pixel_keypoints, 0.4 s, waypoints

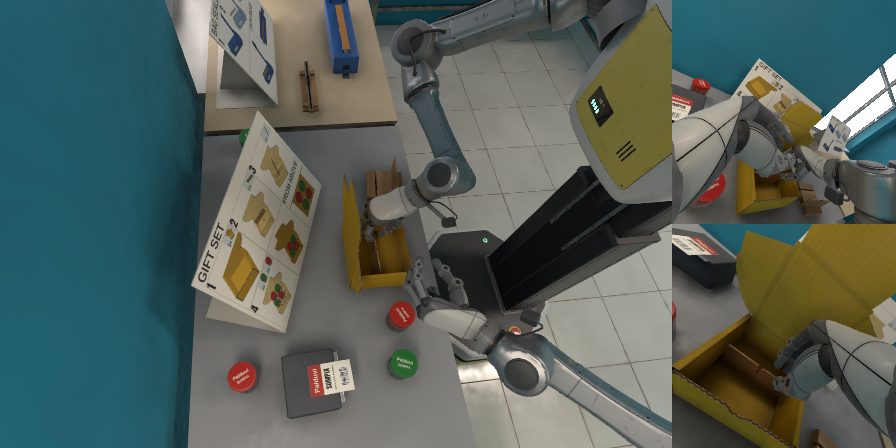R 98 24 953, -13 47 87, -97 11 -21, 12, tips 16 36 134, 26 65 135, 7 65 135, -11 43 71. L 178 81 750, -13 -74 66, 99 -8 10, 16, tips 16 -34 134, 26 -66 135, 6 -67 135, -11 -44 71. Base. Camera 1734, 5 -46 -89

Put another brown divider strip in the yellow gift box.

R552435489547476490534477491t500500500i500500500m500500500r500500500 L610645500600560500581562500t500500500i500500500m500500500r501500500 B500500500
